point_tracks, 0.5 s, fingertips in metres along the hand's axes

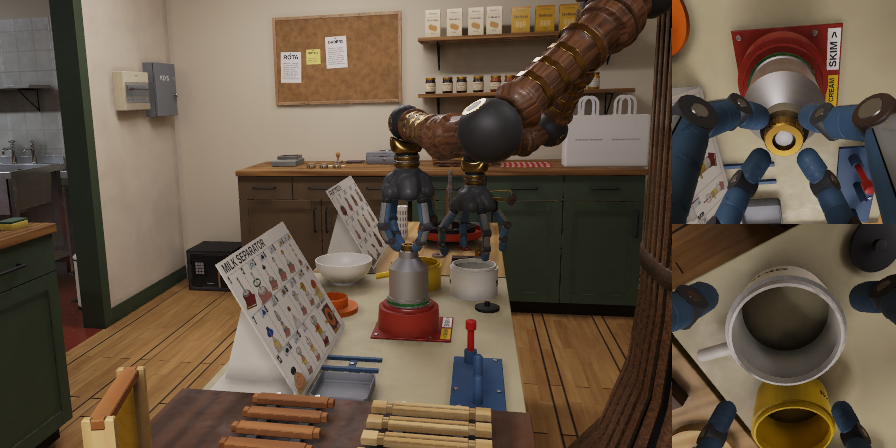R 389 67 1828, 3 98 19, -99 6 -14, 147, tips 0 -83 179, 83 0 179, 0 84 179, -83 0 179. L 172 44 1545, 4 98 19, 87 -12 47, 42, tips 0 31 179, 31 0 178, 0 -31 179, -31 0 179. Base. Camera 1337, -3 -98 -19
0: (473.3, 204.7, 1.805)
1: (501.3, 244.9, 1.839)
2: (444.2, 248.6, 1.816)
3 thumb: (0.000, -0.083, 0.179)
4 index: (0.083, 0.000, 0.179)
5 middle: (0.000, 0.084, 0.179)
6 ring: (-0.083, 0.000, 0.179)
10: (406.3, 191.5, 1.522)
11: (417.8, 239.7, 1.560)
12: (396.3, 243.2, 1.530)
13 thumb: (0.000, 0.031, 0.179)
14 index: (0.031, 0.000, 0.178)
15 middle: (0.000, -0.031, 0.179)
16 ring: (-0.031, 0.000, 0.179)
base: (0.000, 0.000, 0.000)

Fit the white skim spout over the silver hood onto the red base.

0: (473.3, 204.6, 1.805)
1: (501.3, 244.9, 1.839)
2: (444.2, 248.5, 1.816)
5 middle: (0.000, 0.083, 0.179)
10: (407.1, 191.4, 1.522)
11: (406.4, 238.6, 1.576)
12: (408.2, 244.3, 1.514)
13 thumb: (0.000, 0.030, 0.179)
